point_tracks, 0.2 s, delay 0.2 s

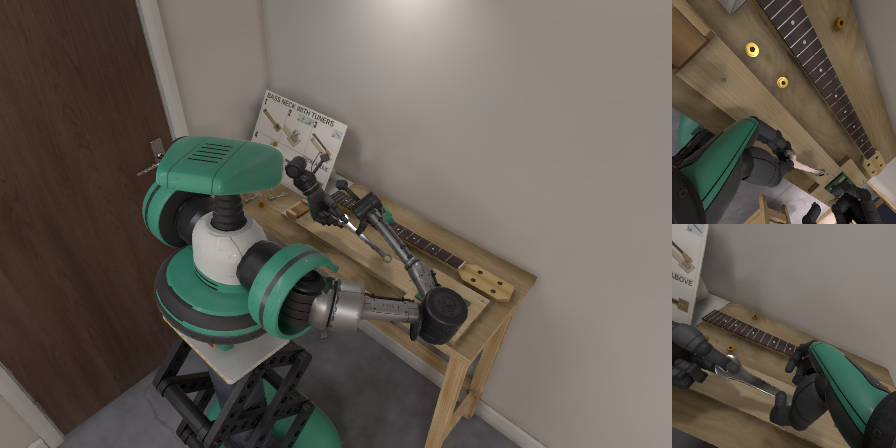R 92 12 1360, -24 58 78, 69 -46 56, 18, tips 17 24 106, 17 70 108, 7 43 74, -10 41 66, -21 39 59. L 26 -9 1420, 74 61 -28, 8 -49 -87, 0, tips 16 -40 123, 24 -54 125, 7 -55 125, -10 -43 55, -22 -42 51. Base. Camera 1890, 0 -76 -65
0: (378.7, 202.0, 1.267)
1: (361.9, 229.9, 1.349)
2: (370.2, 224.0, 1.370)
3: (0.017, 0.024, 0.106)
4: (0.017, 0.070, 0.108)
5: (0.007, 0.043, 0.074)
6: (-0.010, 0.041, 0.066)
7: (-0.021, 0.039, 0.059)
10: (315.3, 196.9, 1.453)
11: (343.8, 218.5, 1.411)
12: (343.2, 221.7, 1.428)
13: (0.016, -0.040, 0.123)
14: (0.024, -0.054, 0.125)
15: (0.007, -0.055, 0.125)
16: (-0.010, -0.043, 0.055)
17: (-0.022, -0.042, 0.051)
base: (0.000, 0.000, 0.000)

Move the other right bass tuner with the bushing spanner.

0: (377.3, 202.2, 1.261)
1: (360.7, 230.1, 1.345)
2: (369.1, 224.0, 1.366)
3: (0.016, 0.024, 0.106)
4: (0.018, 0.070, 0.108)
5: (0.007, 0.043, 0.073)
7: (-0.021, 0.040, 0.059)
10: (314.0, 197.0, 1.448)
11: (342.6, 218.6, 1.406)
12: (342.1, 221.7, 1.423)
13: (0.024, -0.085, 0.091)
14: (0.018, -0.029, 0.111)
15: (0.004, -0.031, 0.110)
16: (-0.010, -0.044, 0.055)
base: (-0.088, 0.000, 0.000)
